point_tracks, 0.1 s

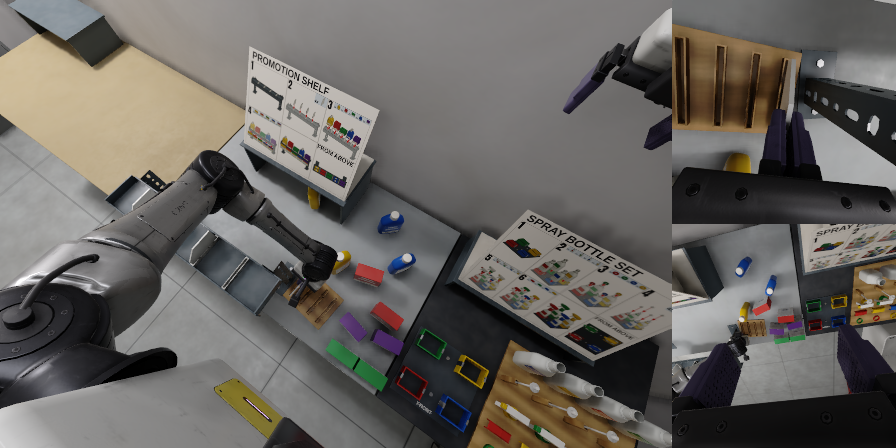R 366 -142 356, 0 36 93, 83 53 -20, 94. L -101 179 861, -36 45 82, -73 -68 5, 3. Base. Head 34 69. Camera 1799, 0 -36 -93
0: (745.4, 15.2, 0.244)
1: (572.4, 95.0, 0.367)
2: (663.1, 134.0, 0.344)
10: (314.2, 267.6, 0.763)
11: (300.2, 277.2, 0.861)
12: (305.5, 282.2, 0.860)
base: (0.000, 0.000, 0.000)
head: (0.601, 1.200)

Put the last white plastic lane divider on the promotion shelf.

0: (745.6, 14.9, 0.244)
1: (572.5, 94.8, 0.367)
2: (663.3, 133.9, 0.344)
10: (315.0, 265.2, 0.714)
11: (300.4, 276.2, 0.812)
12: (305.3, 280.8, 0.811)
